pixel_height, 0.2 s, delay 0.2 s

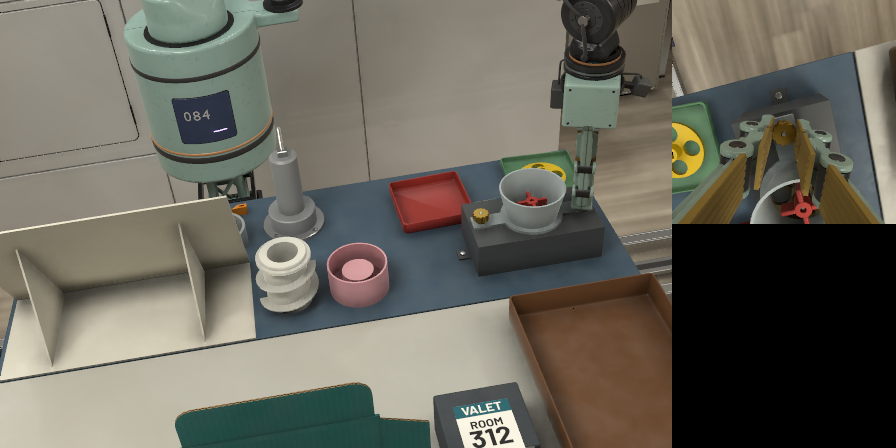R 325 935 1194, 0 100 0, -26 0 -97, 25. Camera 1037, -6 63 78, 99 10 0

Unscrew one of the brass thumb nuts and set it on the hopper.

R582190102500422500490
